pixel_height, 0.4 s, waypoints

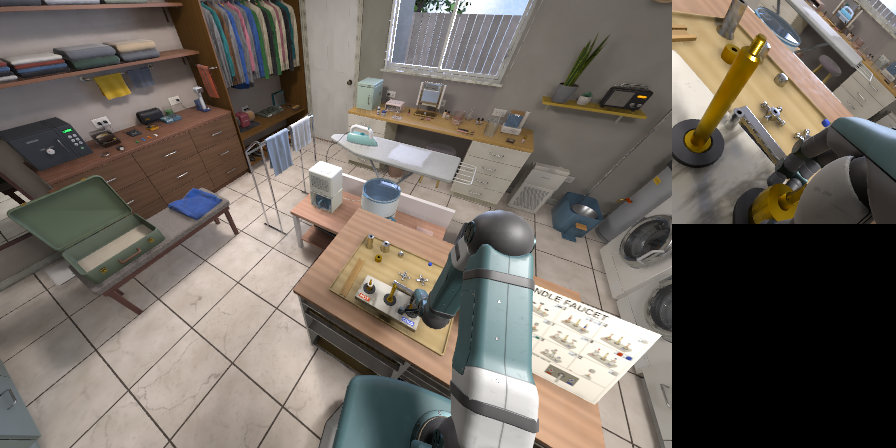R 306 864 384, -5 100 2, 35 0 94, 26, tips 12 25 124, 24 65 125, 6 68 124. Base. Camera 941, 0 72 70, 100 0 0

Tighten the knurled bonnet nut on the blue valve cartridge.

R413306077506518511484t508535486i498484495m500484494 B500500500
